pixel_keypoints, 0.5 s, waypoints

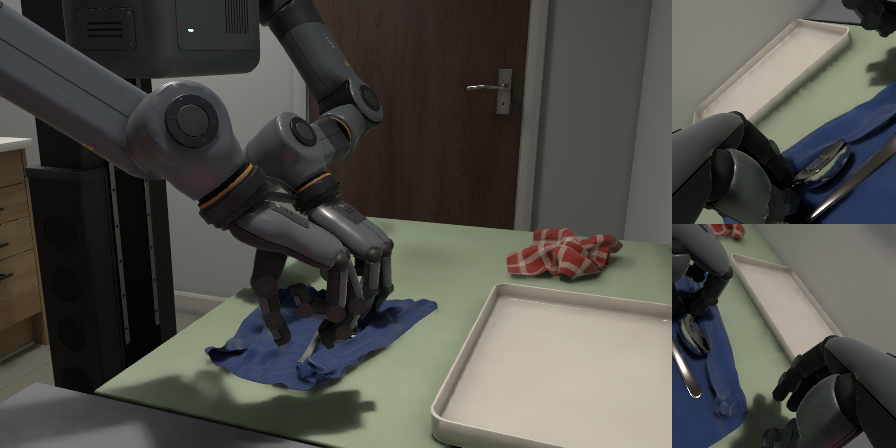R -30 101 610, 0 97 26, 99 -4 13, 27, tips 17 25 123, 25 68 124, 6 68 124, -13 41 67. L 24 105 795, 1 97 26, -90 -11 42, 0, tips 17 -39 123, 24 -54 124, 6 -52 124, -13 -41 60. Base. Camera 333, 0 -97 -26

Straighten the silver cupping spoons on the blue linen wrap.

R467474500446657501490652500t500499500i500500500m500500500r500500500 L505478461498619463512624461t500494498i500504499m500503499r500498497 B500500500
